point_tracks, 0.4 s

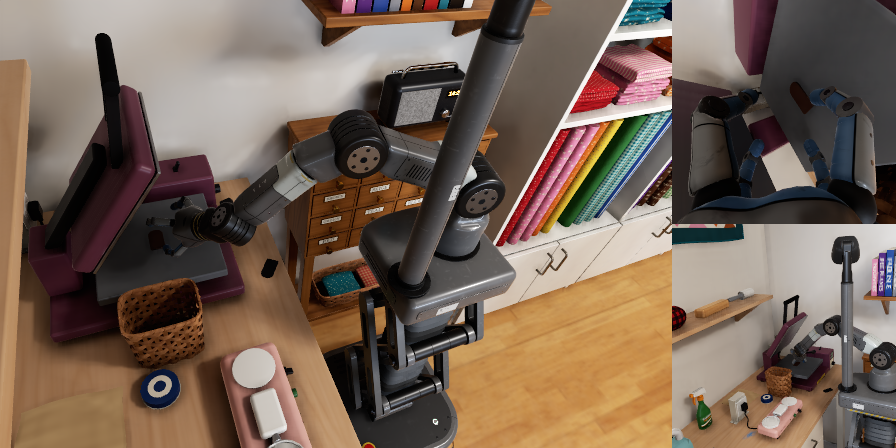R -360 7 980, -74 3 67, -11 98 -17, 76, tips 0 -45 123, 44 0 123, 0 44 123, -44 0 123. Camera 925, 12 -69 -71
0: (200.1, 225.0, 0.899)
1: (174.2, 205.0, 0.988)
2: (166.5, 248.0, 0.972)
3: (0.000, -0.045, 0.123)
4: (0.044, 0.000, 0.123)
5: (0.000, 0.044, 0.123)
6: (-0.044, 0.000, 0.123)

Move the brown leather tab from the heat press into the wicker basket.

0: (198.4, 226.4, 0.900)
1: (172.0, 205.6, 0.987)
2: (164.6, 248.5, 0.972)
3: (0.000, -0.046, 0.123)
